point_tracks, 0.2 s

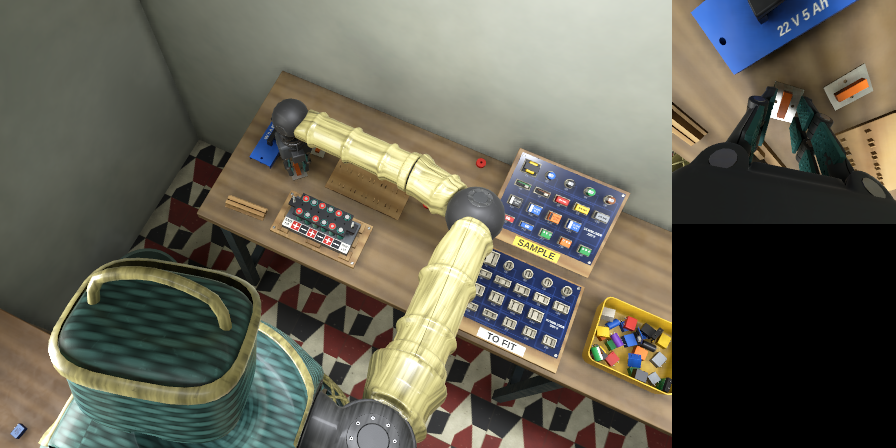R -106 -163 1582, -1 35 94, 95 -29 12, 29. Base. Camera 2269, 1 -35 -94
0: (292.7, 140.0, 1.470)
1: (286.6, 164.4, 1.579)
2: (304.2, 159.2, 1.585)
base: (0.000, 0.000, 0.000)

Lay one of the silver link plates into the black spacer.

0: (293.3, 142.7, 1.483)
1: (287.7, 166.4, 1.593)
2: (304.2, 161.6, 1.598)
